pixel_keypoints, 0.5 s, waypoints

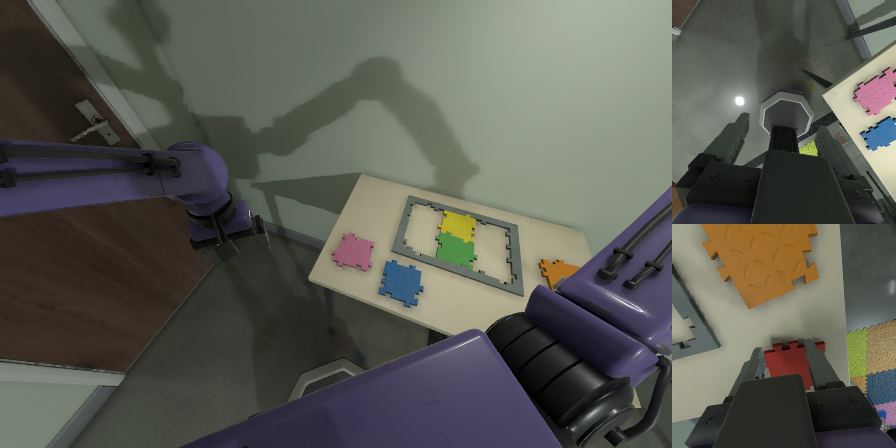R 633 221 562, 0 61 79, 88 37 -29, 58. L -200 59 474, 0 61 79, 95 -25 19, 94. Base. Camera 638, 0 -61 -79

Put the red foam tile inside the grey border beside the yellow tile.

R781615566719627554753648556 L382486500 B500500500
